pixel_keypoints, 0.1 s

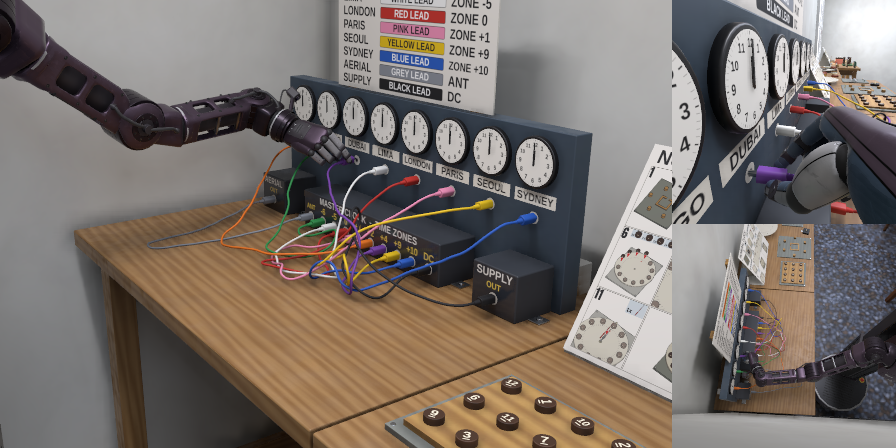R 15 -124 1531, 70 60 39, 47 3 -88, 3, tips 12 29 104, 13 51 105, 6 37 54, -8 36 48, -18 35 44. Base. Camera 492, 0 -95 -31

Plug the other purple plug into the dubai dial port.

R462341500505402499510401502t503512496i502487496m500500500r499500499l500500500 B500500500
